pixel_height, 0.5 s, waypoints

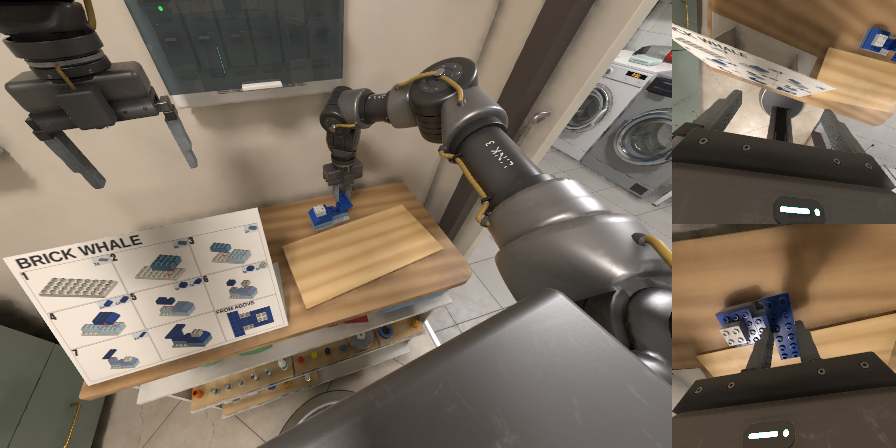R 20 509 586, 0 100 0, 91 0 40, 31. L -274 197 288, 0 100 0, 91 0 41, 110. Head -24 48. Camera 599, 0 74 67, 100 0 0

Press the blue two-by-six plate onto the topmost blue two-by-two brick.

R341197082500501500489 L144167402
